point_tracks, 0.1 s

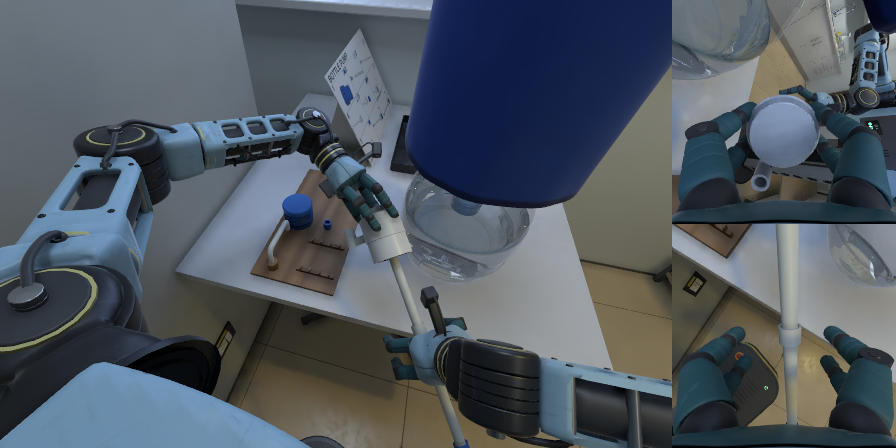R 138 195 500, -6 21 98, 96 -26 11, 81, tips 18 -48 131, 19 49 131, -19 51 130, -19 -46 131. L 80 -4 545, 60 78 -17, -5 -18 -98, 51, tips 19 33 130, 19 -35 131, -19 -38 131, -19 37 131. Base. Head 35 48. Camera 1311, 0 -67 -74
0: (450.7, 358.1, 0.383)
1: (390.3, 351.3, 0.494)
2: (447.7, 332.7, 0.506)
3: (0.018, -0.048, 0.131)
4: (0.019, 0.049, 0.131)
5: (-0.019, 0.051, 0.130)
6: (-0.019, -0.046, 0.131)
10: (339.7, 170.1, 0.566)
11: (381.9, 216.8, 0.510)
12: (378.2, 224.3, 0.580)
13: (0.019, 0.033, 0.130)
14: (0.019, -0.035, 0.131)
15: (-0.019, -0.038, 0.131)
16: (-0.019, 0.037, 0.131)
base: (0.000, 0.000, 0.000)
head: (0.611, 0.837)

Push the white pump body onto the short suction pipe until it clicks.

0: (446.2, 342.6, 0.387)
1: (385.9, 339.6, 0.497)
2: (444.7, 321.0, 0.510)
3: (0.018, -0.051, 0.131)
4: (0.019, 0.050, 0.132)
5: (-0.019, 0.050, 0.131)
6: (-0.019, -0.050, 0.131)
10: (339.6, 170.1, 0.565)
11: (381.5, 217.6, 0.517)
12: (378.6, 223.5, 0.572)
13: (0.019, 0.001, 0.119)
14: (0.019, 0.015, 0.107)
15: (-0.019, 0.015, 0.107)
16: (-0.019, -0.015, 0.107)
